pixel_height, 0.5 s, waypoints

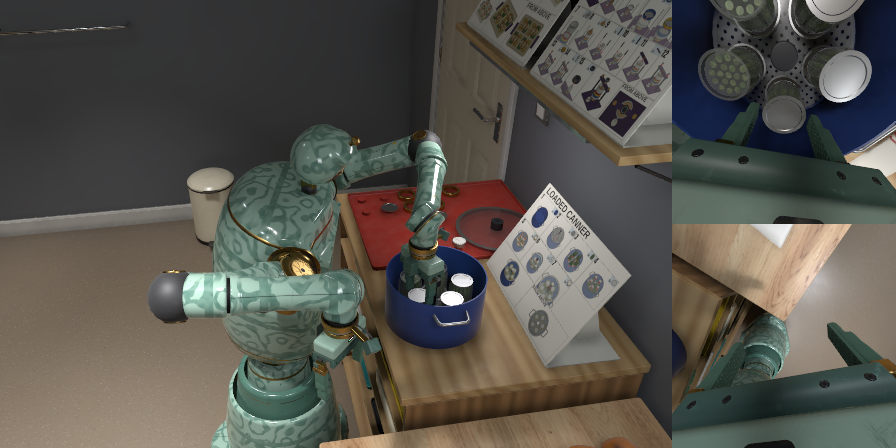R -3 905 853, 0 100 0, -57 0 -82, 110. L 195 981 1194, 0 100 -1, 54 0 -84, 65. Base. Camera 1100, -1 54 84, 100 1 0

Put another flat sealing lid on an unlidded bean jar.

R340373195 L419284141500500500503 B500500500
